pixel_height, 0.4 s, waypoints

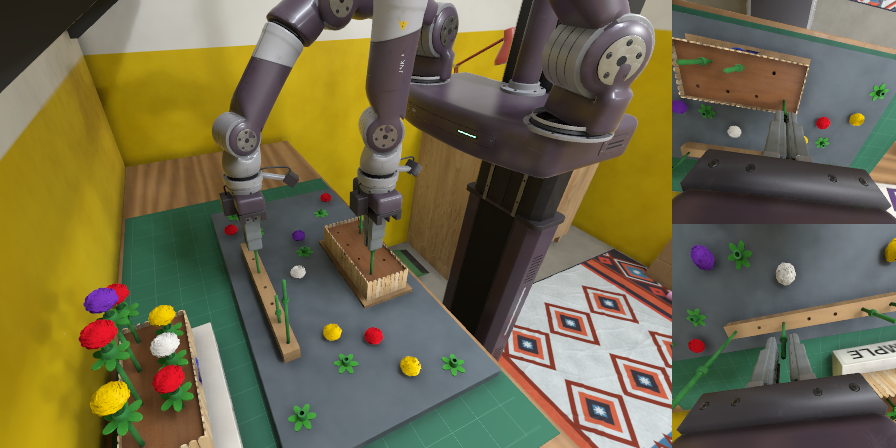R -170 431 568, -1 100 0, 42 0 -91, 18. L 72 410 537, 1 100 0, 42 0 -91, 5. Base. Camera 564, 0 57 82, 100 0 0

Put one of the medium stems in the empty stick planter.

R252239132 L372242150500500500495 B500500500
